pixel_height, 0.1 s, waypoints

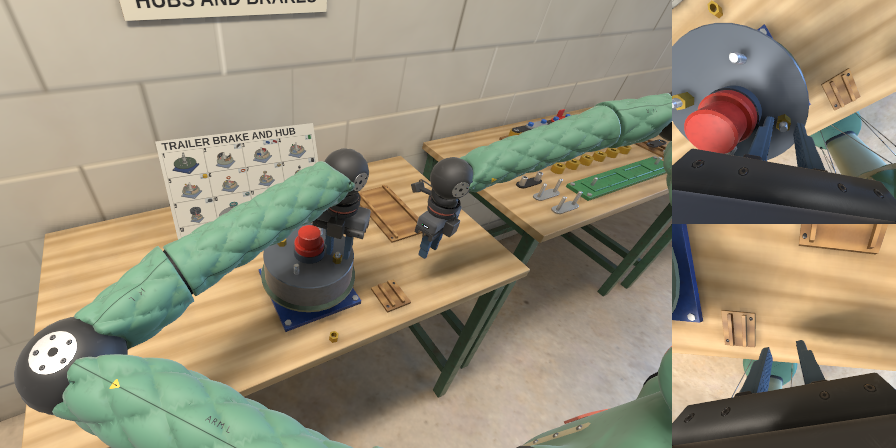R 267 636 656, -1 100 0, 71 0 70, 35. L 42 596 595, 0 100 0, 94 0 -33, 29. Base. Camera 757, 4 66 75, 100 -6 0

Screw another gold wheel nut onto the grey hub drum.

R422253117499481498500 L336236200500501500500 B500500500
